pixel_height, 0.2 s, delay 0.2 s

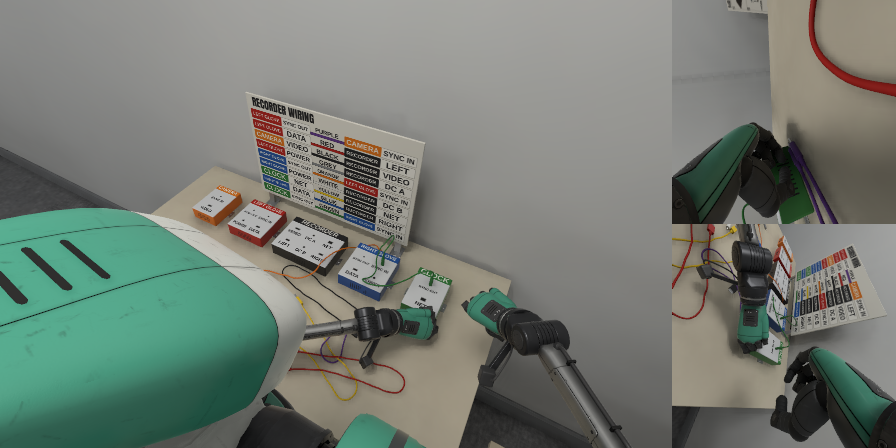R 313 734 435, 37 88 28, -59 0 81, 10, tips 17 29 107, 18 65 108, 7 44 74, -10 40 66, -22 40 59. L 214 897 551, 31 59 74, -92 -2 40, 0, tips 18 -36 106, 18 -57 108, 6 -44 74, -10 -40 66, -21 -39 60. Base. Camera 917, -1 70 71, 100 1 0

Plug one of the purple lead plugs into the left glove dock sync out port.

R486323183500500500501t500499500i500500500m500500500r500500500l500500499 L418323004503500498501t500500500i500499500m500500500r500500500l500500501
